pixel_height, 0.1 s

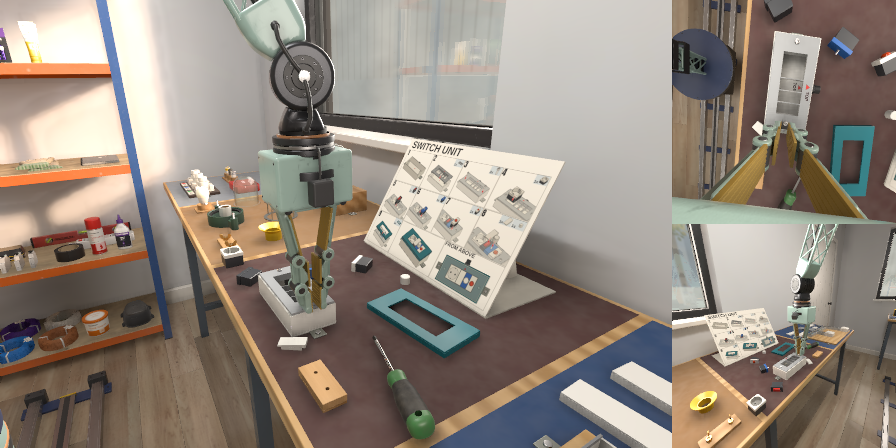R -48 321 562, 0 100 1, 88 0 48, 13. Base. Camera 390, -1 33 94, 100 3 0

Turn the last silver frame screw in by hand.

R312290070499500500500 B500500500
